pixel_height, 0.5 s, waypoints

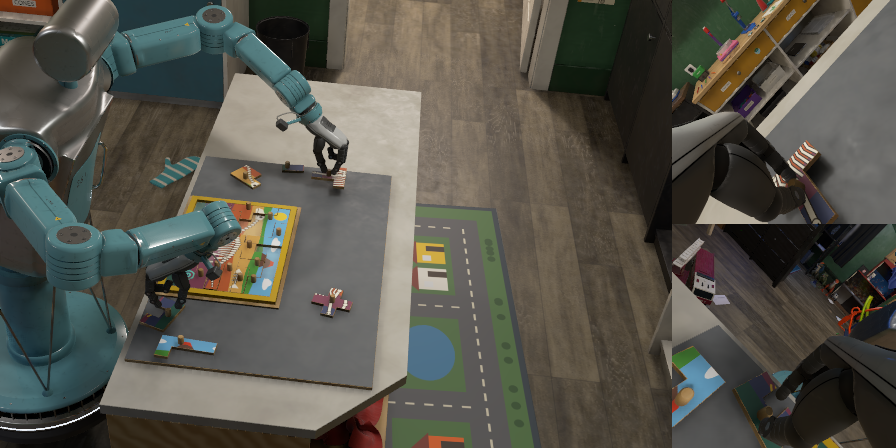R -265 1219 1301, 0 100 0, -100 0 2, 13, tips 15 27 125, 15 67 126, 6 44 74. L 56 1213 1796, 1 100 0, -97 1 23, 1, tips 15 -34 124, 16 -57 126, 6 -44 69. Base. Camera 1271, 4 61 79, 100 -6 0

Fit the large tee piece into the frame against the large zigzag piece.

R167302052500500500499t500500500i500500500m500500500 L293176084501500501499t501496499i501504499m500500500
